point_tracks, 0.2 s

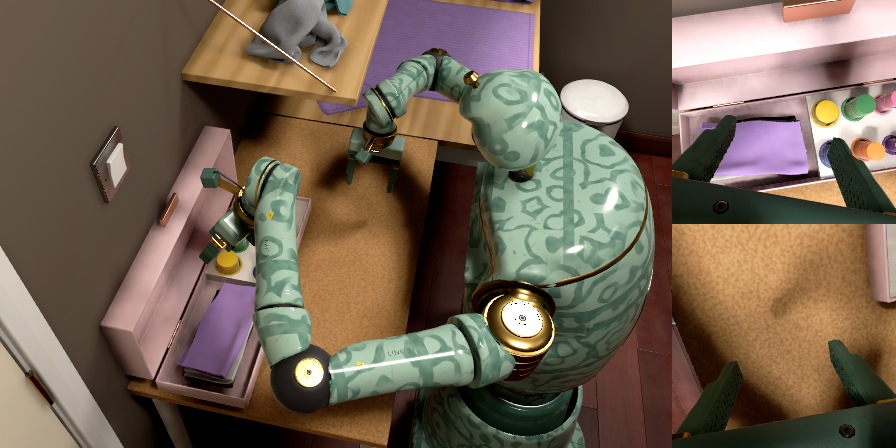R 74 -92 1405, -10 69 72, -98 -21 7, 78. L -197 30 1132, -49 42 77, 53 -55 64, 83. Base. Camera 1113, 2 -65 -76
0: (377.0, 137.8, 1.319)
1: (391.1, 185.6, 1.401)
2: (347.0, 176.4, 1.408)
10: (249.6, 210.5, 1.040)
11: (241.3, 223.8, 1.165)
12: (203.8, 257.2, 1.099)
base: (0.000, 0.000, 0.000)

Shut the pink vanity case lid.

0: (377.1, 137.8, 1.318)
1: (391.1, 185.7, 1.401)
2: (347.0, 176.4, 1.408)
10: (248.2, 196.5, 1.043)
11: (235.8, 207.8, 1.168)
12: (202.5, 247.3, 1.097)
